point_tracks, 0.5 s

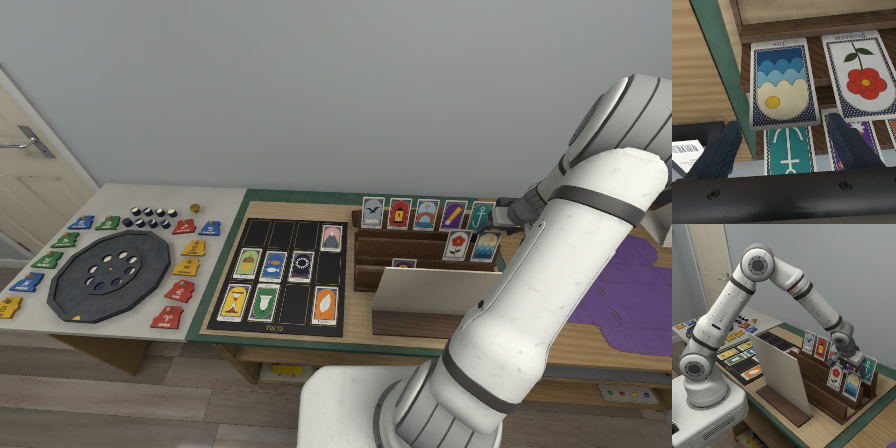R 474 20 825, 1 35 94, -100 -5 4, 79. Base. Head 0 48. Camera 803, 0 -67 -74
0: (518.4, 214.4, 0.712)
1: (510.8, 230.5, 0.823)
2: (477.1, 228.7, 0.827)
base: (0.000, 0.000, 0.000)
head: (-0.001, 0.838)

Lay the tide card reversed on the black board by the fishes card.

0: (514.6, 217.1, 0.728)
1: (507.6, 232.5, 0.838)
2: (474.6, 230.7, 0.842)
head: (0.001, 0.836)
